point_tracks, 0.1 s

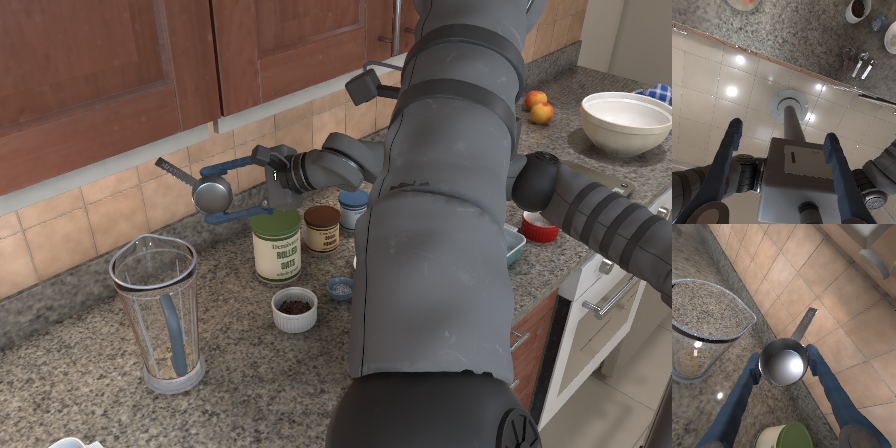R -211 -49 1089, -89 19 41, -12 -98 17, 66. L 106 33 602, 0 83 55, 59 -45 67, 124. Camera 1767, 0 -83 -55
0: (272.0, 179.5, 1.039)
1: (215.0, 218.9, 1.081)
2: (210.5, 170.3, 1.096)
10: (459.6, 143.8, 0.536)
11: (479.0, 223.6, 0.651)
12: (407.4, 297.0, 0.554)

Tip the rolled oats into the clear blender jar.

0: (279.1, 186.1, 1.064)
1: (223.8, 222.2, 1.107)
2: (224.9, 184.6, 1.134)
10: (459.8, 143.8, 0.536)
11: (479.1, 223.6, 0.651)
12: (407.5, 296.9, 0.554)
